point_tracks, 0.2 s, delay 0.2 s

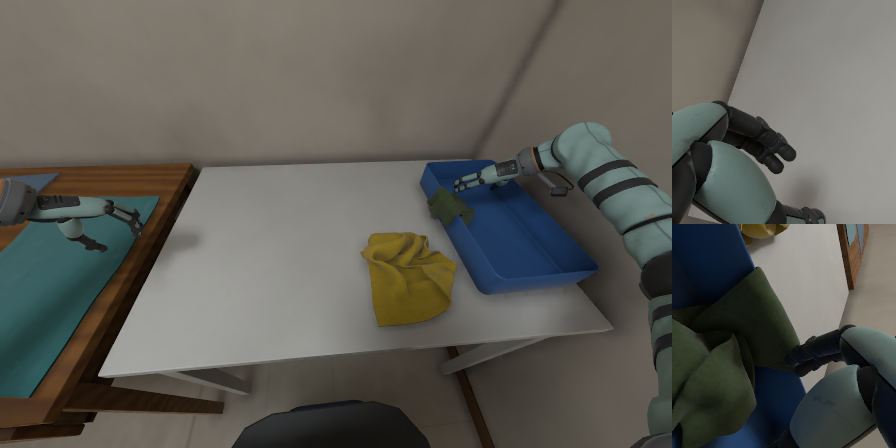R 381 -99 615, -1 24 97, -100 2 -1, 81, tips 13 -11 103, 18 89 104, 3 90 105. L -403 27 415, -1 66 75, -70 53 -47, 41, tips 13 -12 105, 18 -66 106, 3 -66 105. Base. Head -6 37. Camera 494, 2 -65 -76
0: (506.9, 166.0, 0.498)
1: (492.1, 186.7, 0.615)
2: (455.7, 187.5, 0.614)
3: (0.013, -0.011, 0.103)
4: (0.018, 0.089, 0.104)
5: (0.003, 0.090, 0.105)
10: (57.9, 187.1, 0.324)
11: (97.6, 247.1, 0.400)
12: (136.0, 228.6, 0.429)
13: (0.013, -0.012, 0.105)
14: (0.018, -0.066, 0.106)
15: (0.003, -0.066, 0.105)
base: (0.000, 0.000, 0.000)
head: (-0.099, 0.650)

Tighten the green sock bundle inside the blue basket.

0: (504.9, 148.3, 0.470)
1: (502.5, 173.5, 0.574)
2: (460.5, 180.0, 0.590)
10: (57.6, 187.2, 0.324)
11: (97.4, 247.2, 0.400)
12: (135.9, 228.6, 0.429)
13: (0.013, -0.012, 0.104)
15: (0.004, -0.066, 0.105)
